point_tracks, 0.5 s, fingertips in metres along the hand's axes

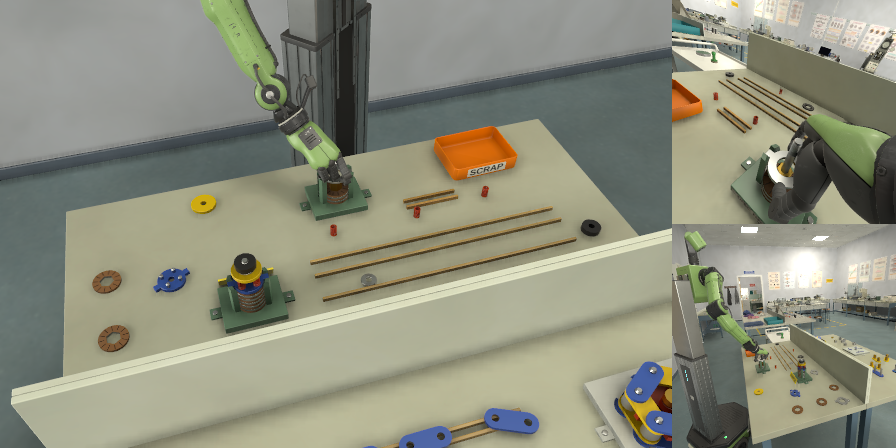R 1 -104 1314, 28 55 78, 57 56 -60, 31, tips 15 15 109, 16 79 108, 7 45 64, -10 42 57. Base. Camera 1749, -1 -69 -72
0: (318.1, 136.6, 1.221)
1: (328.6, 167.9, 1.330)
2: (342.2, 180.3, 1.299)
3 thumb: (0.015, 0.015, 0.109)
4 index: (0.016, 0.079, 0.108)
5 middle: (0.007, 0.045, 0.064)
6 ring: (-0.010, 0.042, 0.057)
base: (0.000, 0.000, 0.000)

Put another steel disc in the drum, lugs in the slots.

0: (317.4, 135.2, 1.216)
1: (328.1, 165.6, 1.327)
2: (342.6, 178.8, 1.294)
3 thumb: (0.016, 0.014, 0.112)
4 index: (0.016, 0.082, 0.113)
5 middle: (0.007, 0.045, 0.065)
